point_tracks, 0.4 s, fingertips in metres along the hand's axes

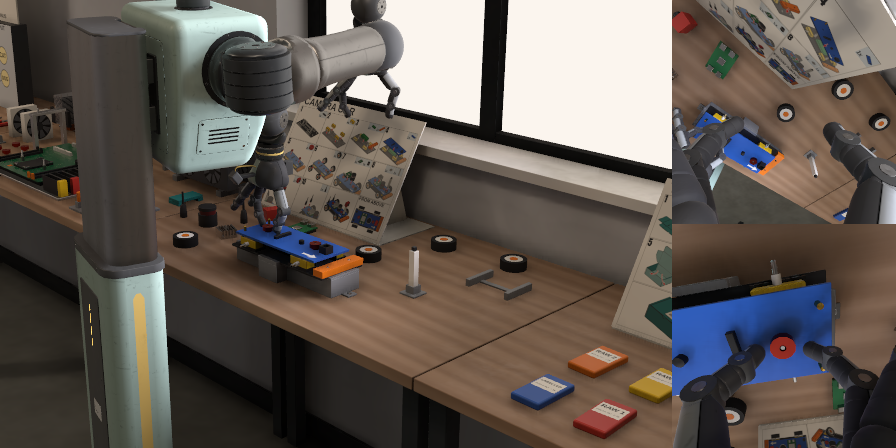R -144 -4 2297, -2 94 35, -63 -29 72, 36, tips 0 -27 145, 23 103 129, 0 26 147, -23 102 129. L 72 -252 2372, 1 95 33, 99 4 -14, 76, tips 0 47 144, 23 -103 129, 0 -46 146, -23 -103 129. Base. Camera 1623, 0 -94 -33
0: (268.6, 168.4, 2.255)
1: (276.1, 225.0, 2.277)
2: (261.1, 217.6, 2.317)
3 thumb: (0.000, -0.027, 0.145)
4 index: (0.023, 0.103, 0.129)
5 middle: (0.000, 0.026, 0.147)
6 ring: (-0.023, 0.102, 0.129)
10: (367.4, 56.6, 2.333)
11: (388.6, 110.7, 2.365)
12: (346.1, 109.6, 2.378)
13 thumb: (0.000, 0.047, 0.144)
14 index: (0.023, -0.103, 0.129)
15 middle: (0.000, -0.046, 0.146)
16 ring: (-0.023, -0.103, 0.129)
base: (0.000, 0.000, 0.000)

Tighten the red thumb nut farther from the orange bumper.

0: (267.5, 168.7, 2.253)
1: (273.4, 224.8, 2.278)
2: (261.6, 218.5, 2.313)
3 thumb: (0.000, -0.022, 0.145)
5 middle: (0.000, 0.021, 0.147)
6 ring: (-0.023, 0.103, 0.128)
10: (367.4, 56.6, 2.333)
11: (388.7, 110.7, 2.365)
12: (346.0, 109.6, 2.378)
13 thumb: (0.000, 0.048, 0.144)
